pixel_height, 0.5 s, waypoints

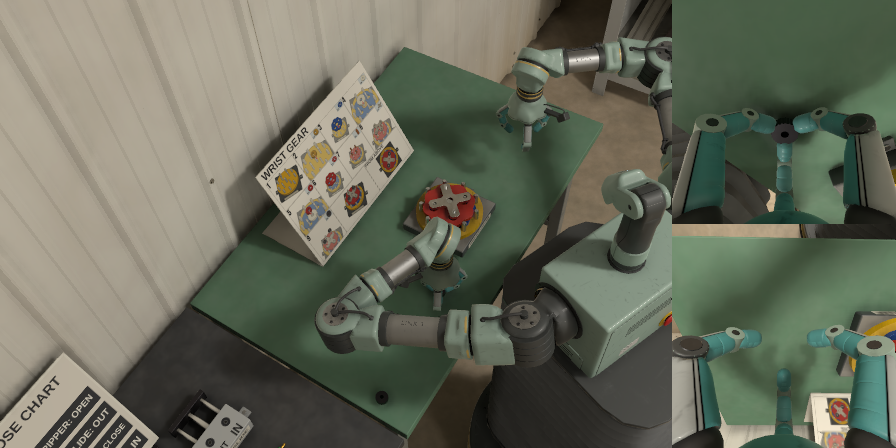R 298 1551 1282, 0 100 0, -89 0 -45, 56, tips 0 -35 137, 31 18 137, -31 18 137. L 67 1668 917, 0 100 0, -77 0 63, 22, tips 0 20 132, 16 -9 132, -17 -9 132. Base. Camera 1676, -9 82 56, 99 11 0

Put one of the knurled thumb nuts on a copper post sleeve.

R523135125500500500499t500500500i500500500m500500500 L443264066500445500485t500493496i490507493m511505493 B500500500
